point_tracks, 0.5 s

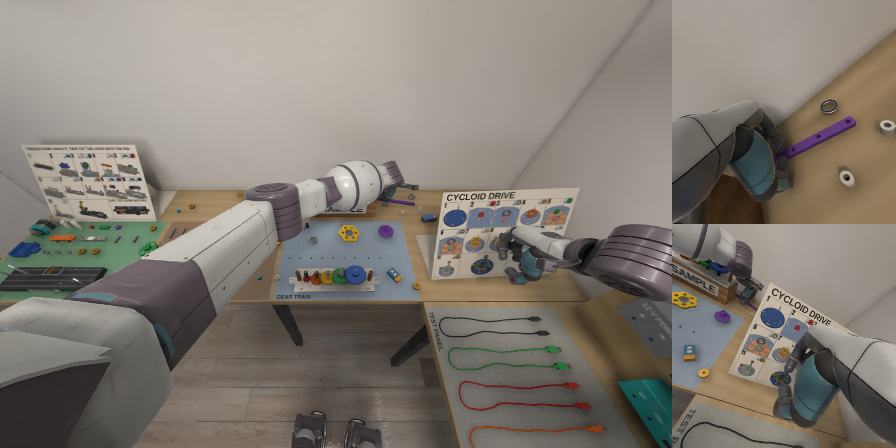R 425 105 562, 0 64 77, 14 -76 64, 11, tips 24 36 133, 26 80 135, 9 54 93. L 224 -108 1021, -1 64 77, -16 76 -64, 2, tips 24 -41 133, 27 -73 135, 9 -54 93. Base. Head 9 50. Camera 710, 0 -64 -76
0: (537.7, 236.5, 0.470)
1: (506.4, 270.4, 0.552)
2: (502.3, 259.7, 0.572)
3: (0.024, 0.036, 0.133)
4: (0.026, 0.080, 0.135)
5: (0.009, 0.054, 0.093)
10: (389.2, 178.4, 0.929)
11: (384.1, 201.0, 1.014)
12: (384.2, 197.7, 1.028)
13: (0.024, -0.041, 0.133)
14: (0.027, -0.073, 0.135)
15: (0.009, -0.054, 0.093)
base: (0.000, 0.000, 0.000)
head: (0.150, 0.871)

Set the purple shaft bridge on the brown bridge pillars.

0: (537.5, 236.6, 0.470)
1: (506.3, 270.6, 0.552)
2: (502.2, 259.8, 0.572)
10: (390.1, 174.5, 0.913)
11: (384.9, 197.7, 0.999)
12: (385.0, 194.6, 1.011)
13: (0.025, -0.049, 0.130)
14: (0.028, -0.065, 0.132)
15: (0.009, -0.054, 0.086)
